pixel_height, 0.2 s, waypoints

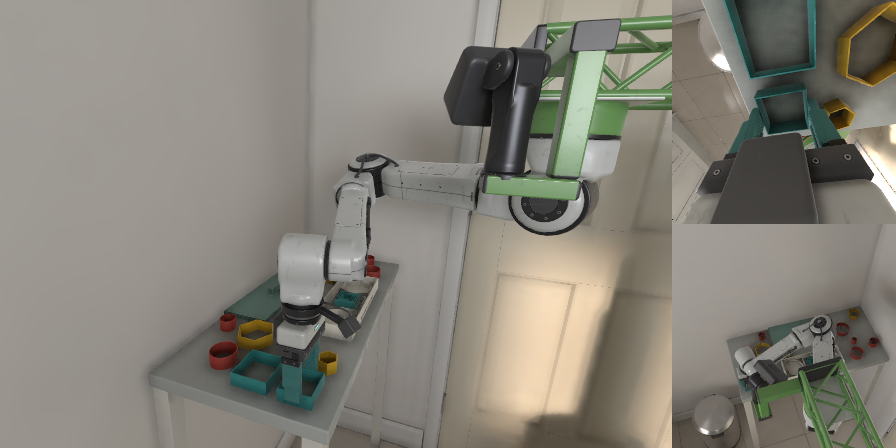R -45 406 484, 0 100 0, 31 0 95, 64. Camera 434, 1 25 97, 100 -4 0

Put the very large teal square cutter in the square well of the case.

R301376033500500500497
